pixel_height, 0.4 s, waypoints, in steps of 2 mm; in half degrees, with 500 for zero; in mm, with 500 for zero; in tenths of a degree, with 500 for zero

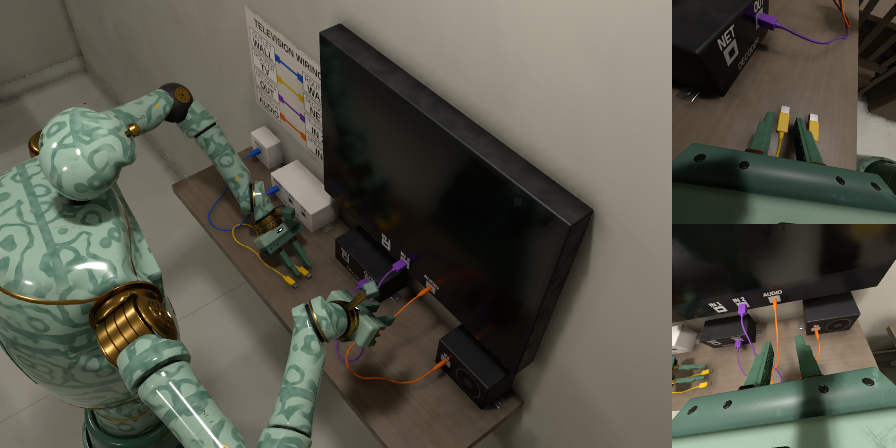R 76 1121 748, 58 64 51, 66 0 -75, 31. L -102 1349 1040, 55 65 -53, -70 1 -72, 28. Base. Camera 2169, -1 75 66, 100 1 0

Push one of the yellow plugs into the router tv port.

R380313524 L300267407 B500500500
